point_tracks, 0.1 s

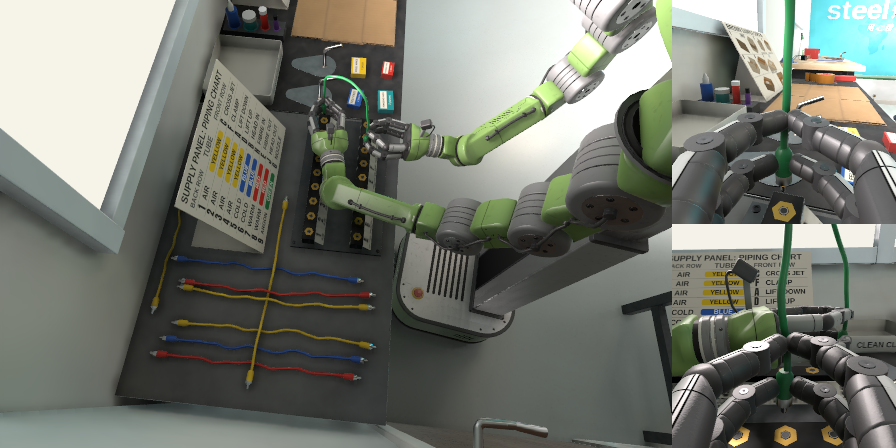R 89 -225 1039, -99 -13 -6, 10 -92 38, 0, tips 18 -4 146, 18 9 148, -18 11 146, -18 -11 146. L -31 -309 1069, -13 -93 35, 99 -11 8, 0, tips 18 8 147, 18 -4 145, -18 -11 145, -18 11 145. Base. Camera 1776, 3 -39 -92
0: (415.6, 142.0, 1.046)
1: (369.4, 138.5, 1.035)
2: (370.0, 131.9, 1.043)
3: (0.018, -0.004, 0.146)
4: (0.018, 0.009, 0.148)
5: (-0.018, 0.011, 0.146)
6: (-0.018, -0.011, 0.146)
10: (329.0, 144.6, 1.027)
11: (327.0, 105.0, 1.070)
12: (319.4, 105.7, 1.068)
13: (0.018, 0.008, 0.147)
14: (0.018, -0.004, 0.145)
15: (-0.018, -0.011, 0.145)
16: (-0.018, 0.011, 0.145)
base: (0.000, 0.000, 0.000)

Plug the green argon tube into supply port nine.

0: (415.1, 142.6, 1.052)
1: (369.2, 139.5, 1.041)
2: (369.7, 132.9, 1.049)
3: (0.018, 0.030, 0.120)
4: (0.018, -0.040, 0.107)
5: (-0.018, -0.035, 0.110)
6: (-0.018, 0.035, 0.110)
10: (329.0, 145.4, 1.032)
11: (326.9, 105.9, 1.075)
12: (319.4, 106.6, 1.073)
13: (0.018, -0.028, 0.122)
14: (0.018, 0.039, 0.108)
15: (-0.018, 0.033, 0.112)
16: (-0.018, -0.033, 0.111)
